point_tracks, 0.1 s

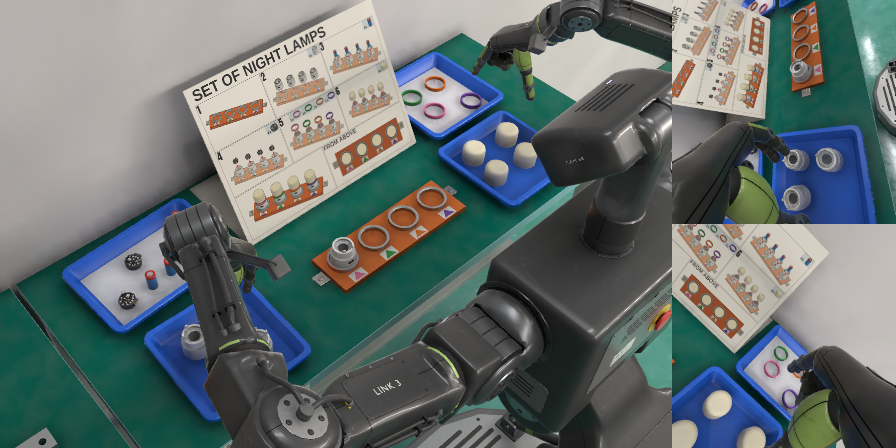R 308 -263 1491, 0 67 74, -78 -46 42, 72, tips 15 -12 123, 15 106 124, 6 43 74, -10 40 66, -21 39 60. L -152 111 1160, -16 78 61, -30 55 -78, 67, tips 15 -6 124, 24 -88 126, 7 -88 125, -10 -40 66, -22 -40 59. Base. Camera 1106, 0 -67 -75
0: (512.1, 25.7, 1.402)
1: (523.2, 90.7, 1.472)
2: (480.2, 71.4, 1.510)
3: (0.015, -0.012, 0.123)
4: (0.015, 0.106, 0.124)
5: (0.006, 0.043, 0.074)
6: (-0.010, 0.040, 0.066)
7: (-0.021, 0.039, 0.060)
10: (236.5, 236.1, 1.087)
11: (216.9, 319.4, 1.126)
12: (241.2, 281.6, 1.194)
13: (0.015, -0.006, 0.124)
14: (0.024, -0.088, 0.126)
15: (0.007, -0.088, 0.125)
16: (-0.010, -0.040, 0.066)
17: (-0.022, -0.040, 0.059)
base: (0.000, 0.000, 0.000)

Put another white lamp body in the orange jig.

0: (512.1, 25.6, 1.402)
1: (523.1, 90.5, 1.472)
2: (480.2, 71.2, 1.510)
4: (0.016, 0.106, 0.124)
7: (-0.021, 0.038, 0.060)
10: (232.2, 247.8, 1.080)
11: (218.1, 332.0, 1.120)
12: (236.7, 290.8, 1.188)
13: (0.015, -0.005, 0.124)
17: (-0.021, -0.039, 0.059)
